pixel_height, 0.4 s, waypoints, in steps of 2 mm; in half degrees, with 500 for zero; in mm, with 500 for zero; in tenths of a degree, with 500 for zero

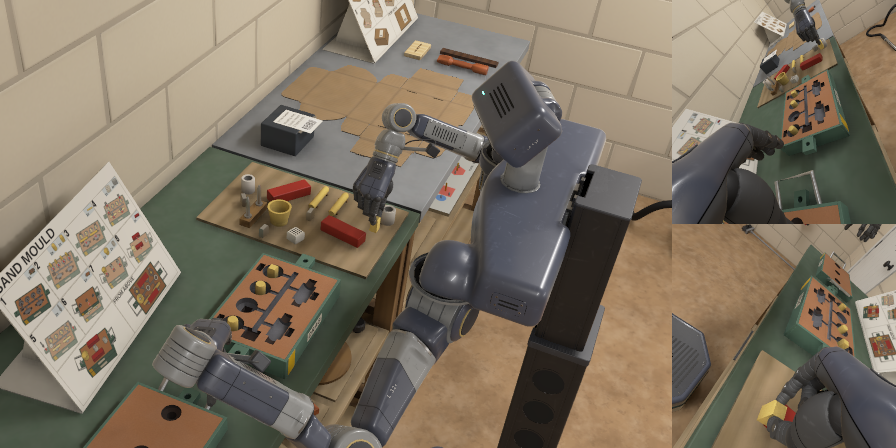R 172 1161 1524, 1 100 0, -46 1 -89, 5, tips 15 32 124, 16 60 125, 6 44 68, -9 40 59, -21 39 54. L -126 1045 935, 2 98 17, -7 17 -98, 96, tips 15 12 123, 21 -106 124, 4 -106 125, -13 -107 122, -28 -104 102. Base. Camera 2109, 4 61 79, 100 -7 0

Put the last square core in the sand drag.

R349220490500498501495t501514496i502487495m500500496r500501497l500501498 L216367532500500500500 B500500500
